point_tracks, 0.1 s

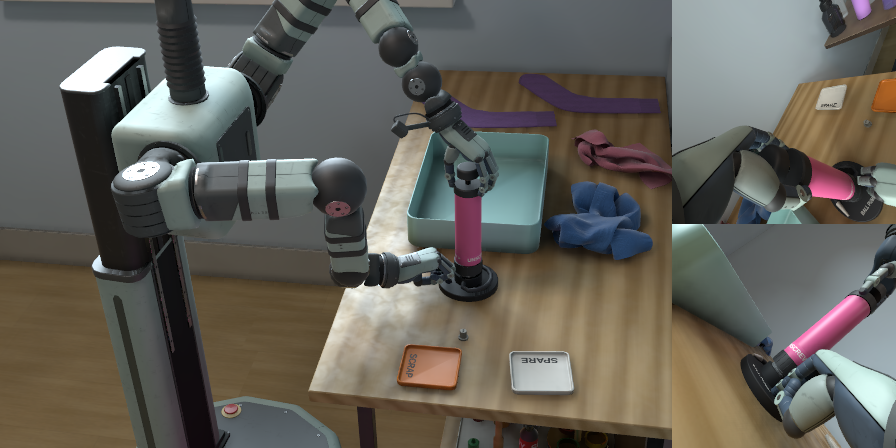R 208 106 1908, 68 54 50, 71 -66 -25, 0, tips 18 37 67, 14 40 104, 5 36 63, -8 34 56. L 233 -68 1807, 6 84 54, -83 -26 49, 45, tips 13 -11 104, 17 -68 105, 3 -68 105, -10 -63 102. Base. Camera 1158, -7 -84 -54
0: (404.8, 245.8, 1.849)
1: (442.2, 283.0, 1.911)
2: (450.1, 276.1, 1.906)
3: (0.018, 0.037, 0.067)
4: (0.014, 0.040, 0.104)
5: (0.005, 0.036, 0.063)
6: (-0.008, 0.034, 0.056)
10: (467.2, 124.4, 1.741)
11: (450.2, 180.3, 1.822)
12: (483.0, 189.0, 1.791)
13: (0.013, -0.011, 0.104)
14: (0.017, -0.068, 0.105)
15: (0.003, -0.068, 0.105)
16: (-0.010, -0.063, 0.102)
base: (0.000, 0.000, 0.000)

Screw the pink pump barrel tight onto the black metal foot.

0: (404.9, 248.4, 1.852)
1: (441.7, 286.0, 1.915)
2: (449.6, 279.1, 1.910)
4: (0.015, 0.032, 0.101)
10: (466.9, 123.5, 1.741)
11: (458.3, 178.2, 1.825)
12: (475.4, 189.7, 1.788)
13: (0.014, -0.028, 0.102)
14: (0.017, -0.058, 0.104)
15: (0.004, -0.064, 0.104)
